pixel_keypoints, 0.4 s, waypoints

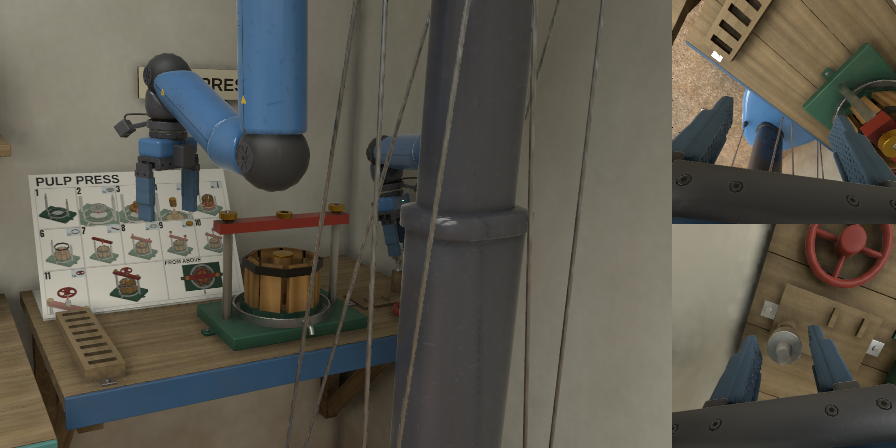R 146 56 1616, 17 98 10, -50 18 -85, 47. L -287 -26 1212, -5 97 23, 50 -17 85, 94. Base. Camera 1270, 5 -97 -23

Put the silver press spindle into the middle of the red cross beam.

R554465501568536501556546501 L333372500355469500309484500 B500500500
